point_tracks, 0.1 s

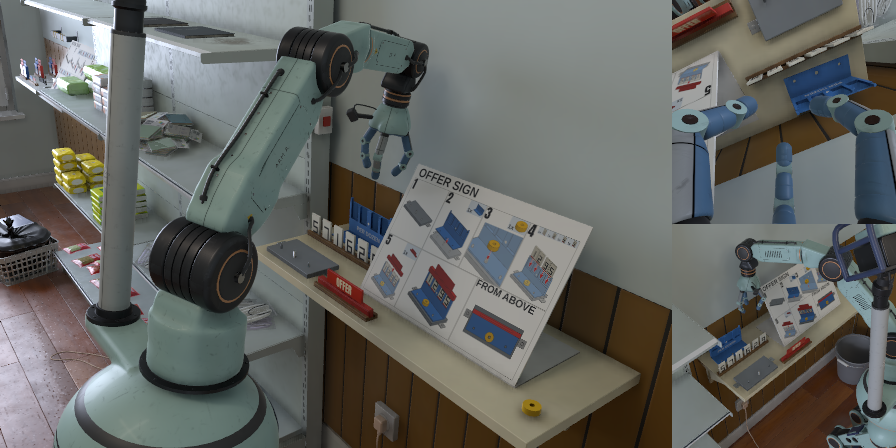R 98 -125 1438, -19 89 42, 28 -36 89, 58, tips 0 -37 146, 32 18 147, -32 19 147. Base. Camera 1527, 3 -92 -38
0: (390.8, 116.2, 1.388)
1: (374.8, 172.3, 1.404)
2: (382.5, 162.5, 1.473)
3: (0.000, -0.037, 0.146)
4: (0.032, 0.018, 0.147)
5: (-0.032, 0.019, 0.147)
base: (0.000, 0.000, 0.000)

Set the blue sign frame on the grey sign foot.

0: (390.3, 120.4, 1.404)
1: (369.1, 173.1, 1.438)
2: (384.2, 162.4, 1.498)
5: (-0.032, 0.018, 0.147)
